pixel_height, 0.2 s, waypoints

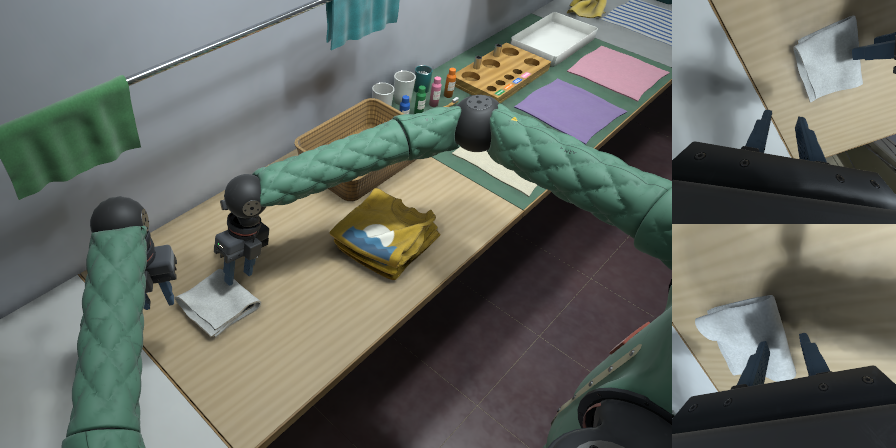R -197 982 807, -16 97 -16, 68 23 69, 43. L -320 875 655, 9 100 1, 98 -9 17, 34. Base. Camera 1027, 1 71 70, 100 -2 0

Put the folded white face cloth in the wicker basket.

R238273044500500500500 L157299151500500500500 B500500500
